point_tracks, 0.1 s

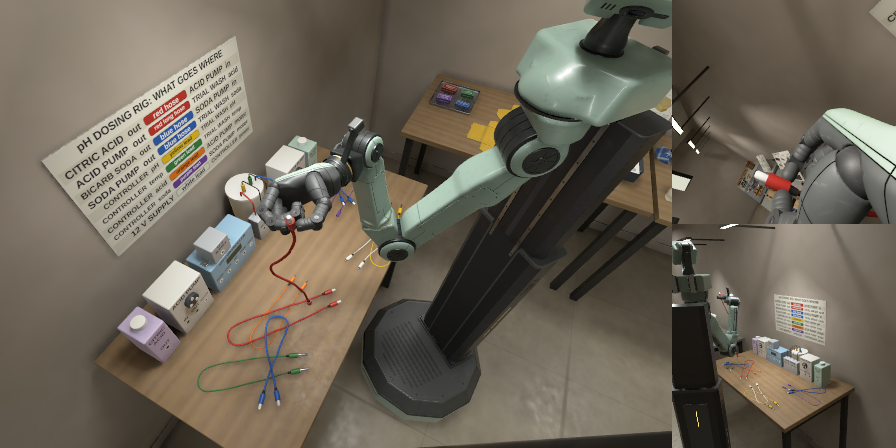R -74 13 588, -2 78 -62, -100 2 6, 3, tips 23 40 129, 24 69 130, 8 54 76, -14 52 68. Base. Camera 1976, 3 -62 -78
0: (296.0, 179.4, 0.663)
1: (296.6, 231.0, 0.588)
2: (282.8, 231.3, 0.589)
3: (0.023, 0.040, 0.129)
4: (0.024, 0.069, 0.130)
5: (0.008, 0.054, 0.076)
6: (-0.014, 0.052, 0.068)
base: (0.000, 0.000, 0.000)

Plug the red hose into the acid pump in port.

0: (296.4, 179.4, 0.663)
1: (296.3, 231.1, 0.587)
2: (284.2, 231.4, 0.589)
3: (0.024, 0.044, 0.128)
4: (0.025, 0.065, 0.128)
base: (0.055, 0.001, 0.043)
